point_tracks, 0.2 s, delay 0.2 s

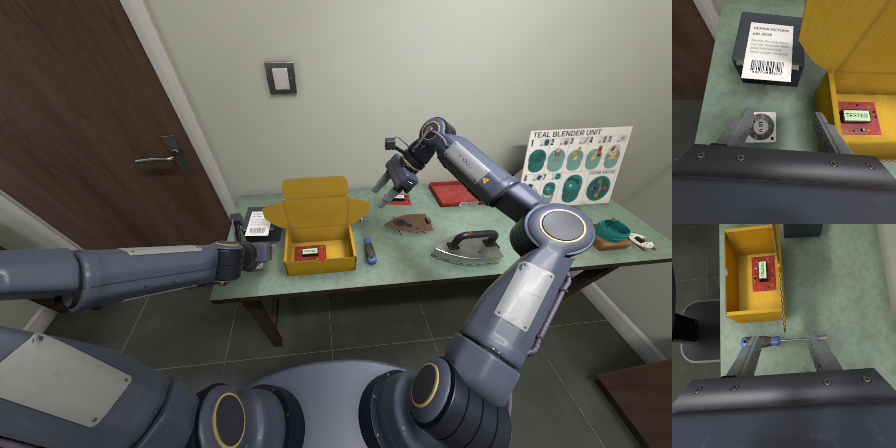R 131 -85 685, -54 61 58, -10 -73 67, 59. L -230 72 677, -2 -2 100, 100 -2 2, 75. Base. Camera 645, 0 -68 -74
0: (406.3, 165.6, 0.615)
1: (380.9, 204.1, 0.658)
2: (374.9, 187.2, 0.711)
10: (243.4, 252.9, 0.557)
11: (274.6, 246.6, 0.678)
12: (242.8, 247.3, 0.676)
base: (0.000, 0.000, 0.000)

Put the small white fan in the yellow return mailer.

0: (406.1, 165.6, 0.616)
1: (380.7, 204.1, 0.658)
2: (374.7, 187.2, 0.712)
10: (237.4, 266.8, 0.599)
11: (266.4, 260.1, 0.721)
12: (236.1, 262.6, 0.715)
